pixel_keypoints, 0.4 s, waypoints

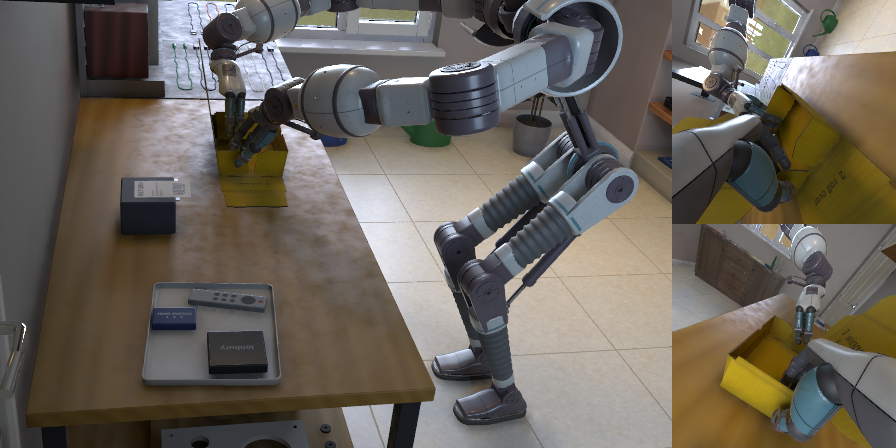R -266 -251 2146, -7 92 38, 21 39 -90, 31, tips 21 33 152, 30 84 154, 6 84 154. L -225 -161 1953, -58 71 40, 13 56 -82, 19, tips 21 -38 153, 30 -77 154, 5 -77 154. Base. Camera 1633, 9 -87 -48

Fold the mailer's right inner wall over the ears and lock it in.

R398288501396353498398358504t502513497i501490498m500495498 L430339500403401502402392498t500495500i500505500m500506500 B500500500
